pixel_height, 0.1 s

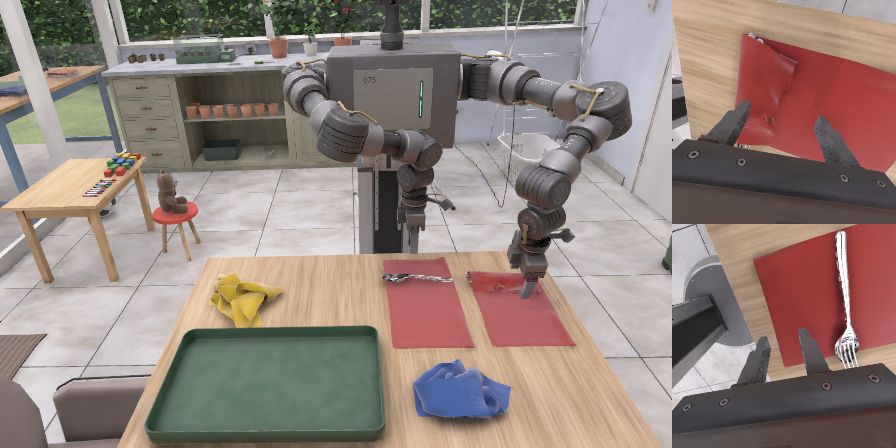R 187 698 1145, 0 100 -4, -4 -4 -100, 37. L 423 695 963, 1 96 29, -3 29 -96, 82. Base. Camera 756, -2 48 88, 100 4 0

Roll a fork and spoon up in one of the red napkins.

R412244058 L524278061486499501515 B500500500
